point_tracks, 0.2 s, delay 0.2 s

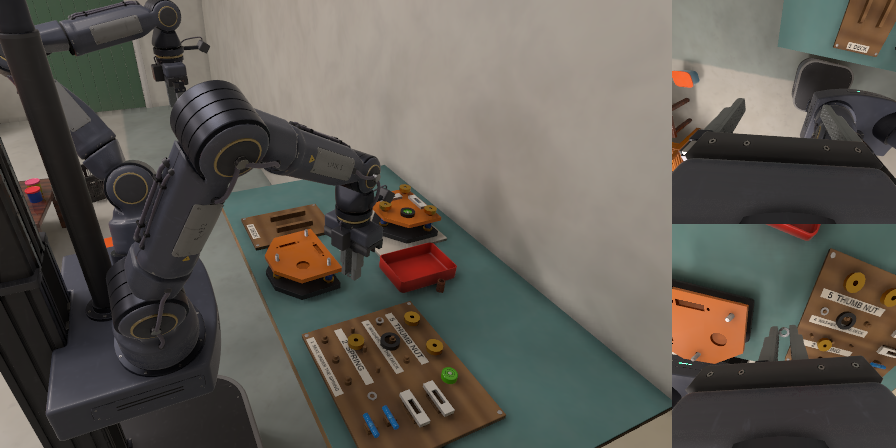R 31 94 913, -1 84 54, 72 38 -58, 15. L -405 -297 1164, -2 84 54, 49 48 -73, 110. Base. Camera 663, 2 -84 -54
0: (352.5, 219.2, 0.849)
1: (344.1, 265.8, 0.924)
2: (356.9, 273.4, 0.903)
10: (169.4, 59.6, 1.099)
11: (184.0, 115.7, 1.117)
12: (172.0, 100.6, 1.211)
base: (0.000, 0.000, 0.000)

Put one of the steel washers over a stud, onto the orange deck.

0: (328.2, 191.3, 0.915)
1: (322.8, 237.0, 0.989)
2: (332.5, 242.8, 0.971)
10: (169.3, 59.6, 1.099)
11: (184.0, 115.7, 1.117)
12: (171.9, 100.6, 1.211)
